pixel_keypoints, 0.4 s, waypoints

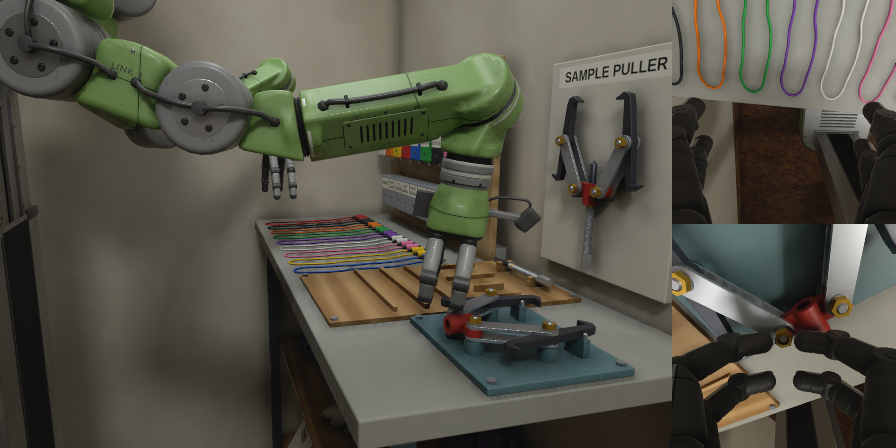R 131 98 638, -14 97 22, -27 18 -95, 15, tips 18 -15 130, 18 16 131, -18 15 130, -18 -15 131. L -136 -80 1205, 1 98 18, 31 17 -94, 126, tips 18 74 147, 18 -74 147, -18 -74 147, -18 74 147. Base. Camera 259, -1 -98 -18

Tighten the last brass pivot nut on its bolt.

R621475500598615474615625484t500501500i500500500m500499500r500500500 L440371500 B500500500
